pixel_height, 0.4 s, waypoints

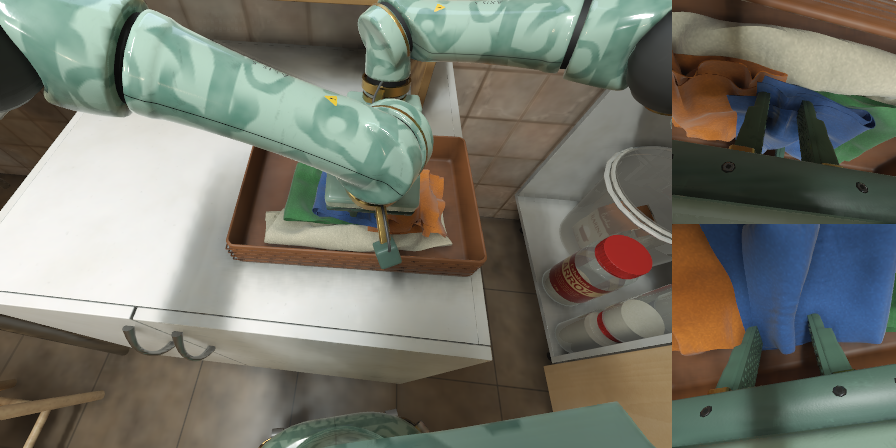R 69 419 360, -2 97 -23, -100 0 9, 45. L 47 404 258, 3 95 31, -100 0 9, 28. Base. Head -8 60. Camera 441, 0 87 50, 100 0 0

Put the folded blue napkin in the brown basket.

R393106151505500499500 L347179158496500500500 B500500500
